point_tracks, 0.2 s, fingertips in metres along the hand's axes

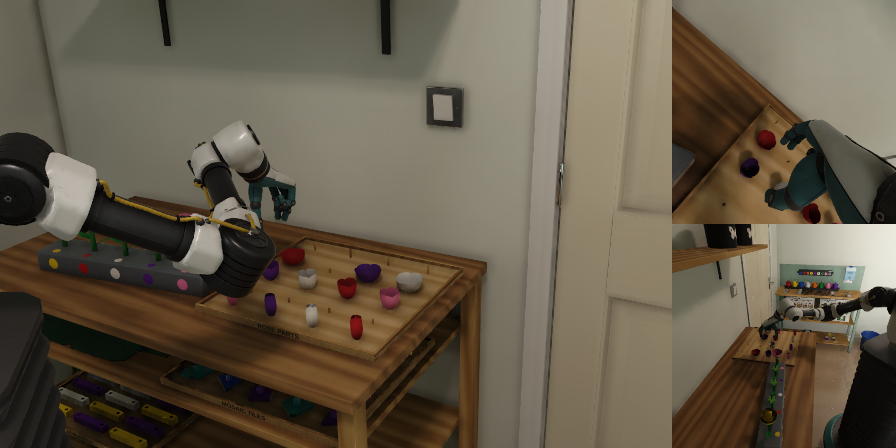R -138 -6 1518, 5 93 36, 47 -34 81, 68, tips 14 5 124, 23 88 125, 6 88 125, -10 40 66, -21 39 59. Base. Camera 693, -5 -93 -37
0: (264.4, 165.1, 1.475)
1: (257.8, 227.3, 1.482)
2: (280.5, 213.1, 1.554)
3 thumb: (0.014, 0.005, 0.124)
4 index: (0.023, 0.088, 0.125)
5 middle: (0.006, 0.088, 0.125)
6 ring: (-0.010, 0.040, 0.066)
7 little: (-0.021, 0.039, 0.059)
base: (0.000, 0.000, 0.000)

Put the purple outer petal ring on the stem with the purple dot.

0: (292.3, 172.0, 1.474)
1: (285.5, 234.2, 1.483)
2: (308.0, 219.5, 1.553)
3 thumb: (0.015, 0.005, 0.124)
6 ring: (-0.010, 0.041, 0.065)
